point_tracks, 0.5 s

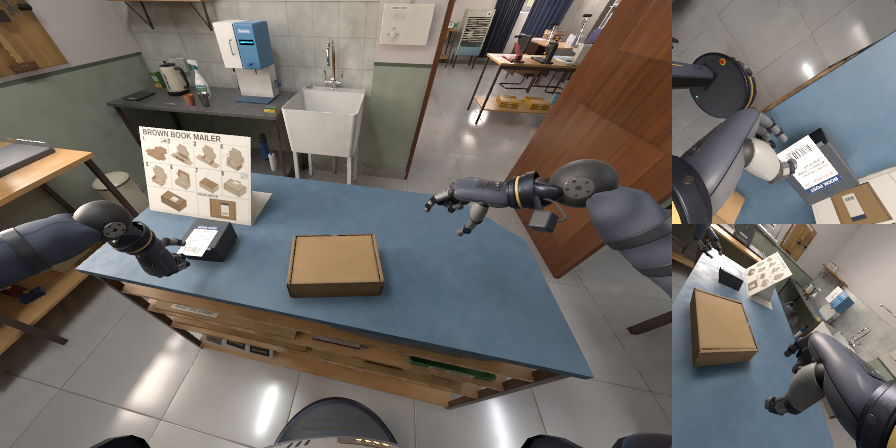R 252 -11 520, -20 55 81, -74 -62 24, 50, tips 15 2 124, 15 90 125, 6 44 74, -10 40 66, -21 39 60. L -416 78 602, 8 -10 99, 7 -99 -11, 18, tips 15 -24 124, 15 -69 125, 6 -44 75, -10 -41 66, -22 -39 60. Base. Head 0 46. Camera 589, 0 -70 -72
0: (480.7, 182.0, 0.423)
1: (456.5, 227.5, 0.512)
2: (430.7, 209.1, 0.529)
3: (0.015, 0.002, 0.124)
4: (0.015, 0.090, 0.125)
5: (0.006, 0.044, 0.074)
6: (-0.010, 0.040, 0.066)
7: (-0.021, 0.039, 0.060)
10: (137.4, 264.7, 0.483)
11: (180.0, 245.0, 0.600)
12: (180.1, 258.7, 0.604)
13: (0.015, -0.024, 0.124)
14: (0.015, -0.069, 0.125)
15: (0.006, -0.044, 0.075)
16: (-0.010, -0.041, 0.066)
17: (-0.022, -0.039, 0.060)
base: (0.000, 0.000, 0.000)
head: (-0.001, 0.800)

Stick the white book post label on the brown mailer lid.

0: (480.8, 182.2, 0.423)
1: (456.5, 227.6, 0.512)
2: (430.8, 209.2, 0.529)
3: (0.015, 0.003, 0.124)
10: (151.7, 259.1, 0.516)
11: (189.4, 241.4, 0.633)
12: (189.4, 254.4, 0.637)
14: (0.015, -0.070, 0.125)
15: (0.006, -0.044, 0.074)
16: (-0.011, -0.041, 0.066)
17: (-0.021, -0.040, 0.060)
